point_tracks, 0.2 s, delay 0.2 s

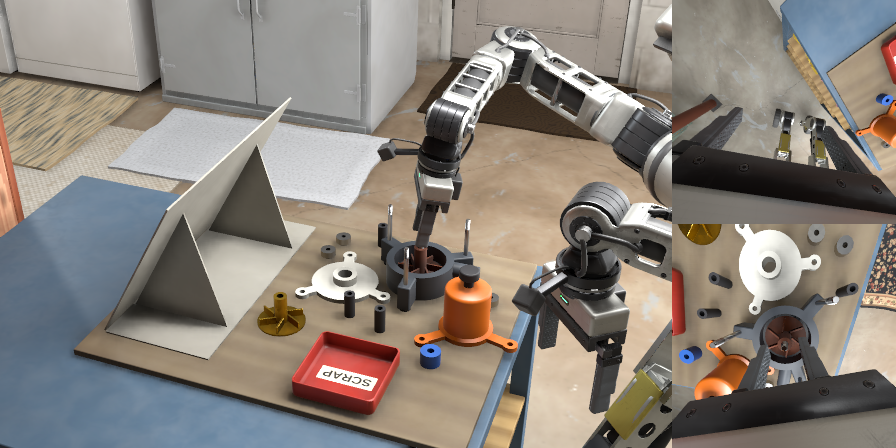R 143 13 1591, -16 84 52, -1 -52 85, 40. L 278 170 1109, 1 85 52, -31 -50 81, 110. Base. Camera 963, -1 -85 -52
0: (435.2, 169.0, 1.529)
1: (421.7, 240.6, 1.565)
2: (418.5, 221.6, 1.617)
10: (584.2, 284.3, 1.046)
11: (544.6, 335.1, 1.162)
12: (601.1, 403.8, 1.056)
base: (0.000, 0.000, 0.000)

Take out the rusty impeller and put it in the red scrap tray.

0: (434.3, 189.9, 1.550)
1: (421.0, 260.2, 1.586)
2: (417.9, 240.8, 1.637)
10: (584.1, 284.3, 1.046)
11: (544.5, 335.0, 1.162)
12: (601.0, 403.7, 1.056)
